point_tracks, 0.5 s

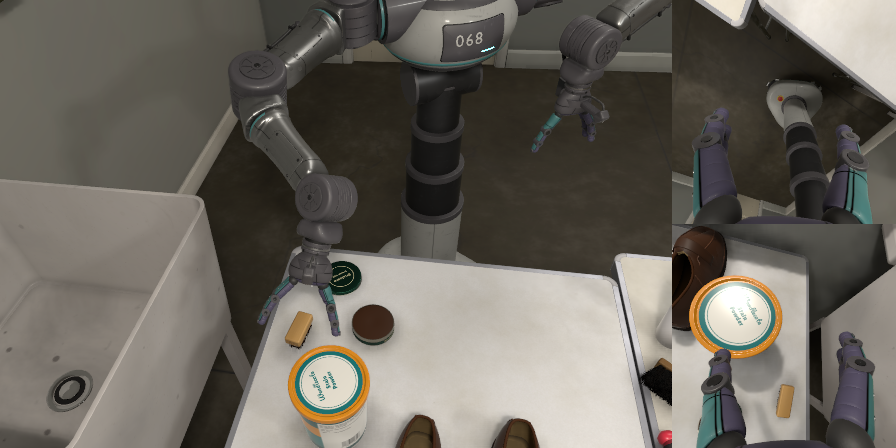R -49 132 697, -22 96 17, -98 -20 -8, 83, tips 0 -51 96, 8 49 97, -8 50 97. L 377 -139 866, 8 70 71, -96 24 -13, 83, tips 0 50 96, 8 -49 97, -8 -49 97. Camera 766, -8 -70 -71
0: (317.2, 235.6, 0.677)
1: (335.9, 328.5, 0.702)
2: (260.4, 314.0, 0.693)
3: (0.000, -0.051, 0.096)
4: (0.008, 0.049, 0.097)
5: (-0.008, 0.050, 0.097)
10: (579.6, 74.3, 0.781)
11: (533.2, 146.3, 0.860)
12: (589.0, 132.6, 0.873)
13: (0.000, 0.050, 0.096)
14: (0.008, -0.049, 0.097)
15: (-0.008, -0.049, 0.097)

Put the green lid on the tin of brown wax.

0: (325.4, 196.2, 0.759)
1: (353.2, 273.8, 0.798)
2: (286.4, 267.7, 0.800)
5: (-0.008, 0.049, 0.097)
10: (579.8, 74.6, 0.781)
11: (533.3, 146.6, 0.860)
12: (589.2, 132.8, 0.873)
